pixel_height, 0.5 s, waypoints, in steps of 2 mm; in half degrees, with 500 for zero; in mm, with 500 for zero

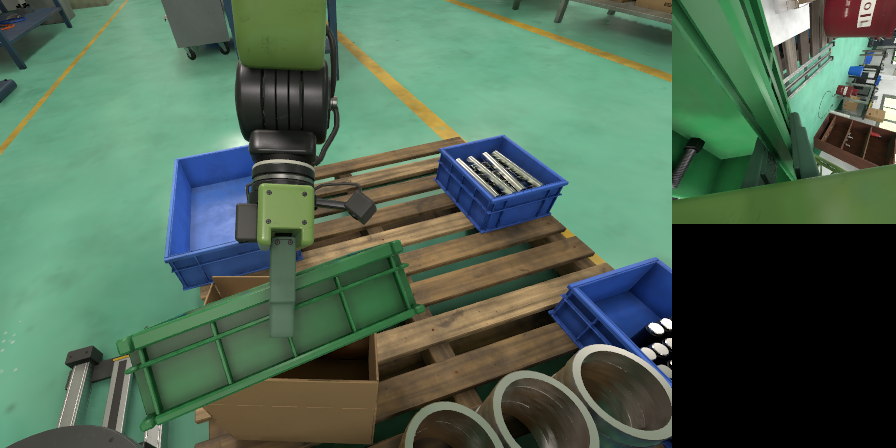R -69 298 151, -3 62 -78, 25 -75 -61, 16. Camera 977, -4 70 72, 100 5 0

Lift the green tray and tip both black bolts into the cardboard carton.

R270308350459500483485
